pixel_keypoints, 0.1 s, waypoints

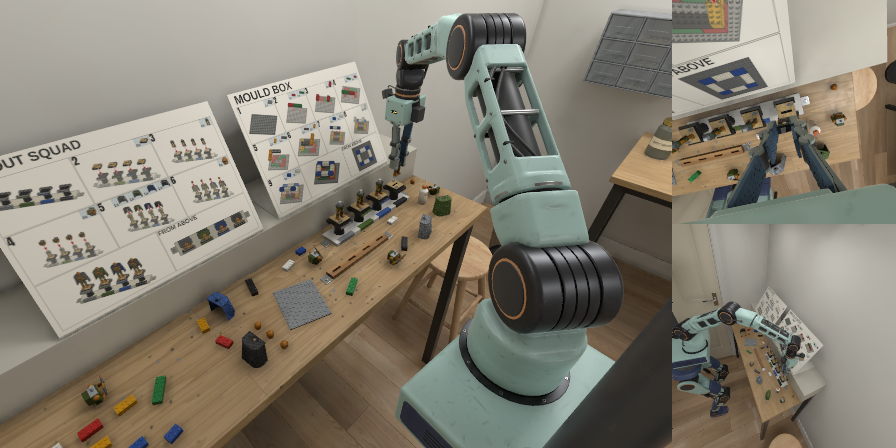R 177 -182 1043, -2 80 60, 70 -41 58, 22. Base. Camera 635, 1 -79 -61

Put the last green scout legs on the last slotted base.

R566346509557408512564403507 B500500500
